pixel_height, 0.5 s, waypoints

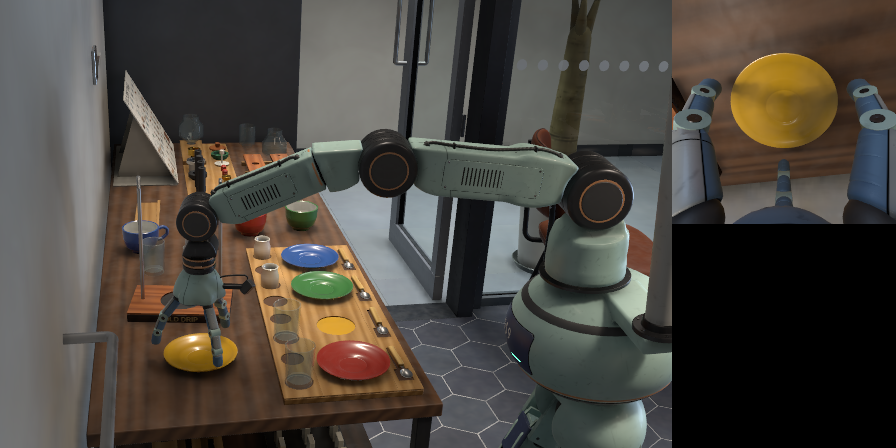R -217 790 1354, 0 100 0, -47 0 -88, 142, tips 0 -82 147, 71 41 146, -71 41 146. Base. Camera 834, 2 37 93, 100 -5 0

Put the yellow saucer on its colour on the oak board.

R199351018500500500485t500512500i489493500m511494500 B500500500
